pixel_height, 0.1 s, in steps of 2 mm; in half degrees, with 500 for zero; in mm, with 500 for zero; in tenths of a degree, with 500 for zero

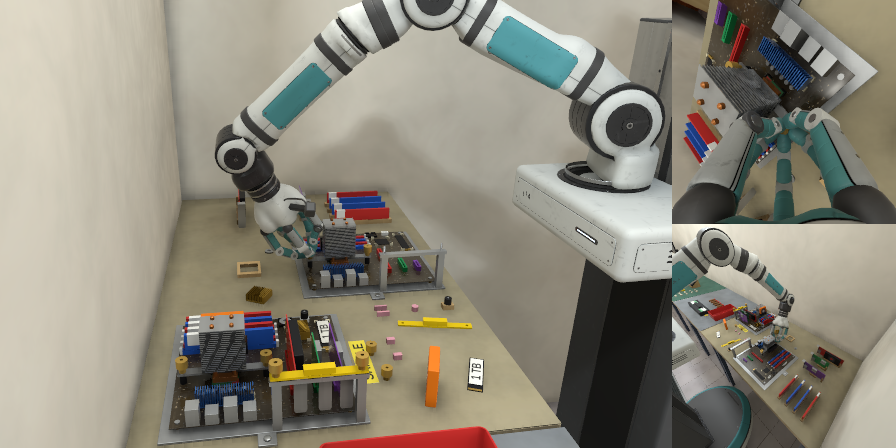R -50 477 1049, 47 85 24, -88 44 19, 8, tips 0 -9 144, 12 -7 145, 8 11 144, -8 11 146, -11 -6 146. Base. Camera 1332, 0 38 93, 100 -1 0

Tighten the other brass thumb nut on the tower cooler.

R307249425525544512492t500501500i495504497m498499499r503495496l506504496 B500500500
